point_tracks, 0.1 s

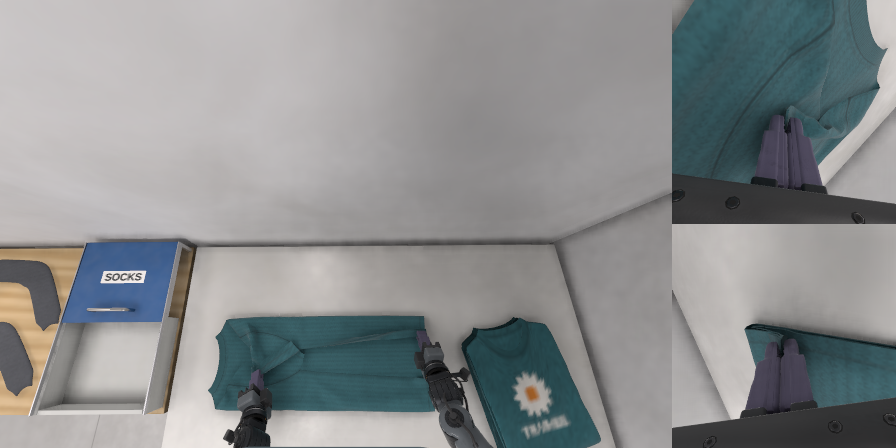R 279 366 910, -1 -35 93, 1 93 35, 4. L -243 470 861, -20 -29 94, -47 -81 -35, 4. Base. Head 0 69. Camera 1005, 0 -36 -93
0: (433.0, 366.1, 0.798)
1: (421.0, 332.4, 0.906)
2: (420.2, 338.3, 0.914)
10: (253.4, 411.5, 0.749)
11: (254.0, 373.2, 0.857)
12: (258.4, 377.9, 0.866)
base: (0.000, 0.000, 0.000)
head: (0.001, 1.200)

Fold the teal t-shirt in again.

0: (433.1, 367.0, 0.797)
1: (421.0, 333.7, 0.905)
2: (420.4, 338.5, 0.913)
10: (253.6, 414.4, 0.747)
11: (254.5, 376.0, 0.856)
12: (258.2, 380.0, 0.863)
